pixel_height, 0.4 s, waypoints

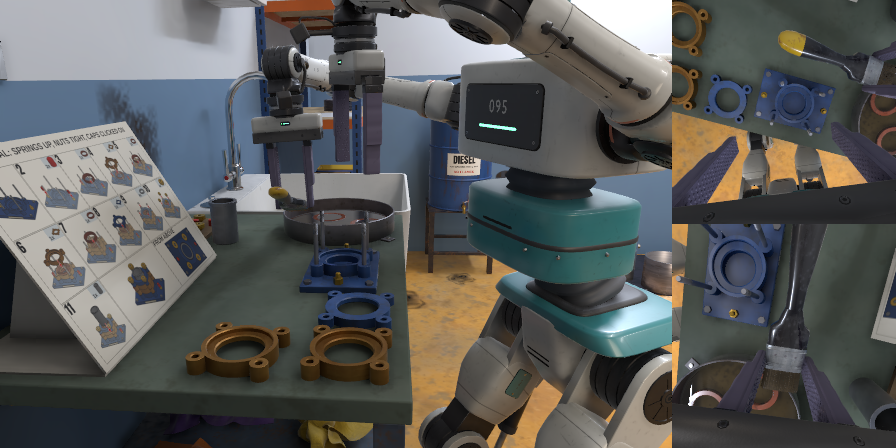R -86 229 987, 5 100 -4, -100 5 7, 50. L 29 127 835, 0 100 0, -30 0 95, 128. Base. Camera 331, -1 27 96, 100 2 0

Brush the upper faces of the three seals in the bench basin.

R264221082536503501490 L355159204500500500500 B500500500
